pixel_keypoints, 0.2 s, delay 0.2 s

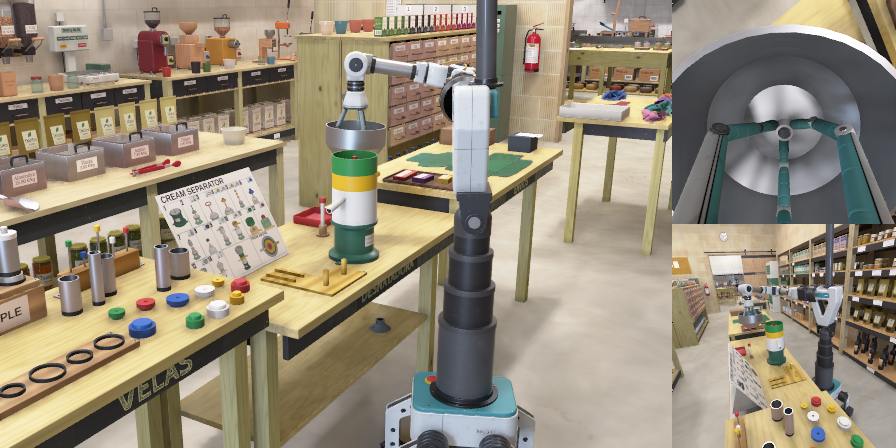R 65 -252 2523, 0 96 30, 100 3 -8, 19, tips 0 -15 198, 14 9 199, -14 8 198. Base. Camera 773, 0 -96 -29

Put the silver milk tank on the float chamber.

R518311455514366455522365455t500514495i481489492m518489492 B500500500
